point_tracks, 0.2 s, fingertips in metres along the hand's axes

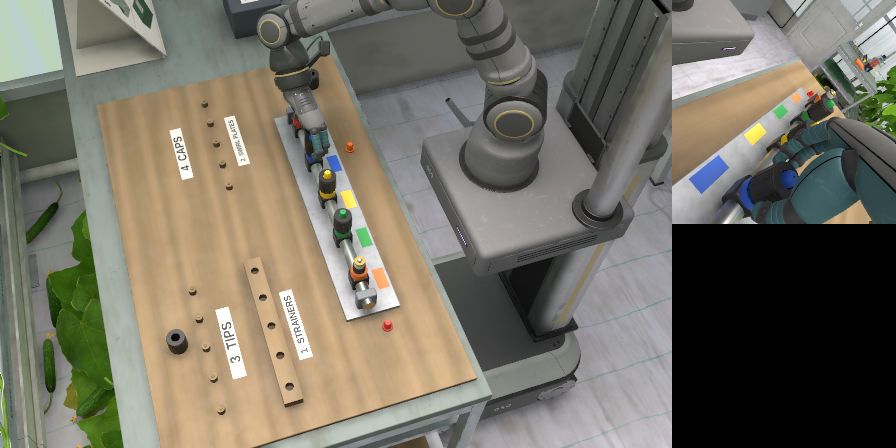R -41 -146 1365, -1 57 82, 40 76 -52, 36, tips 12 15 105, 20 63 105, 5 63 105. Base. Camera 1135, 0 -57 -82
0: (311.3, 95.3, 1.266)
1: (306.5, 131.4, 1.379)
2: (318.3, 153.0, 1.350)
3 thumb: (0.012, 0.015, 0.105)
4 index: (0.020, 0.063, 0.105)
5 middle: (0.005, 0.063, 0.105)
base: (0.000, 0.000, 0.000)

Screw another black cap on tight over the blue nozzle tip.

0: (310.9, 95.4, 1.266)
1: (299.7, 136.0, 1.373)
2: (325.5, 148.6, 1.356)
4 index: (0.020, 0.064, 0.105)
